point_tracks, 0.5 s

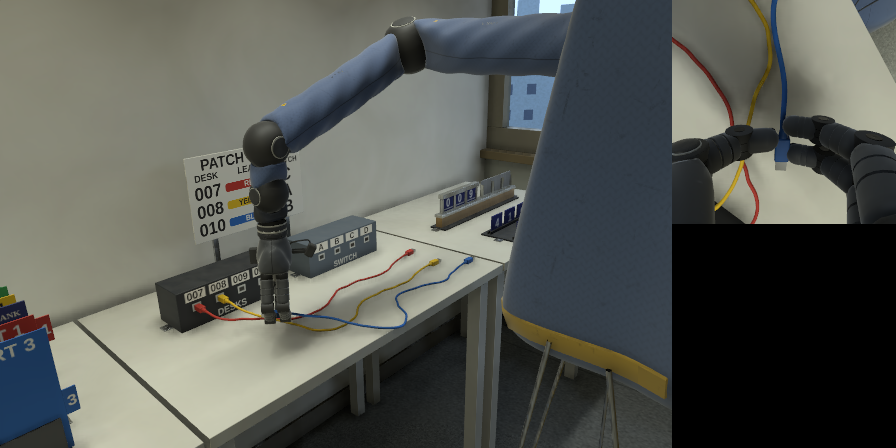R -117 193 1080, 5 96 28, 3 28 -96, 5, tips 0 -17 158, 15 8 160, -15 14 160. Base. Camera 565, -5 -95 -31
0: (274.2, 261.3, 1.047)
1: (279.4, 312.6, 1.092)
2: (278.4, 318.0, 1.068)
3: (0.000, -0.017, 0.158)
4: (0.015, 0.008, 0.160)
5: (-0.015, 0.014, 0.160)
base: (0.000, 0.000, 0.000)

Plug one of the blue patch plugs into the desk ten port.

0: (275.3, 241.5, 1.166)
1: (281.9, 289.7, 1.204)
2: (275.7, 292.4, 1.189)
3: (0.000, 0.004, 0.144)
4: (0.015, -0.010, 0.149)
5: (-0.015, -0.005, 0.149)
